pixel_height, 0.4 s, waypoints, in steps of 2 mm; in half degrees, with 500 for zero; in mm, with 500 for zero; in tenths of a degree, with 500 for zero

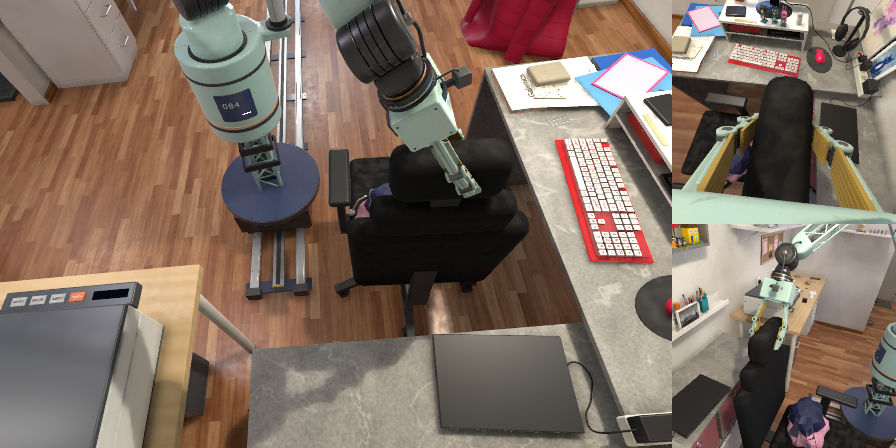R 202 617 494, 52 86 1, 2 1 -100, 89. Base. Camera 1748, -7 85 52, 100 8 0

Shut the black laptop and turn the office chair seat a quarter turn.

R473164565500495499490 B500500500
